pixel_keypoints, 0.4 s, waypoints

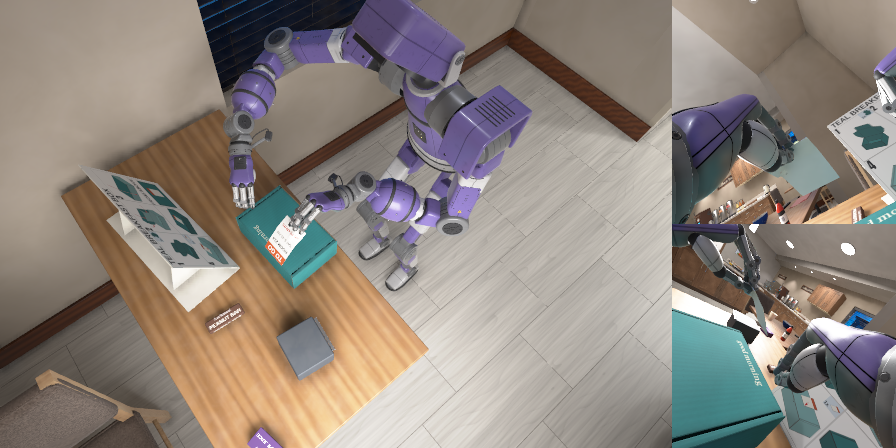R -244 -58 1303, 2 84 54, 9 54 -84, 0, tips 15 41 124, 21 51 126, 4 50 125, -12 51 122. L -107 1 1201, -69 72 4, 30 23 92, 0, tips 16 -40 123, 22 -51 125, 5 -51 125, -12 -45 120. Base. Camera 1291, 2 -46 -89

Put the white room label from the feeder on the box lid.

R408411500t501504499i500497499m500499499r500501500 L471420517446471536442470537t501489496i499508497m500504498r500500500
